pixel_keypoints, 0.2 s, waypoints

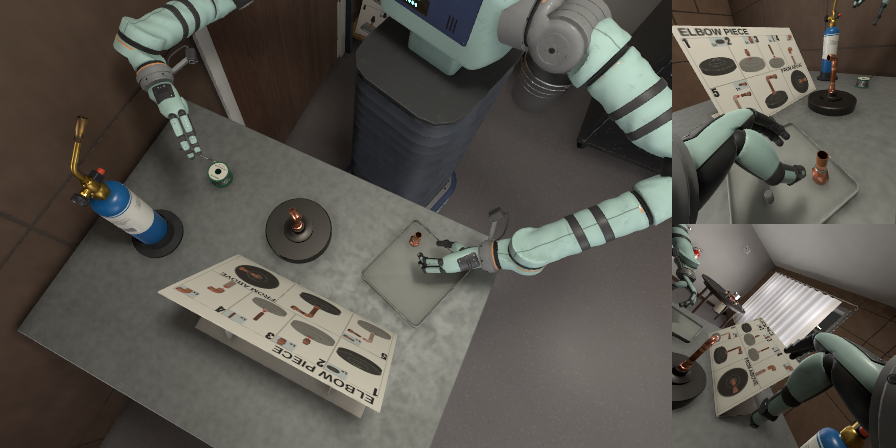R -276 -159 806, 25 75 61, 33 53 -79, 81, tips 13 -10 103, 18 89 104, 3 90 105. L 211 59 922, -42 -21 88, 80 -55 25, 40, tips 12 -13 104, 18 -66 105, 3 -66 105. Base. Camera 979, -1 -32 -95

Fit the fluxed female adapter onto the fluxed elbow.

R326287500t500500500i500500500m500500500 L635571511609530508587557510t500500500i500500500m500500500 B500500500
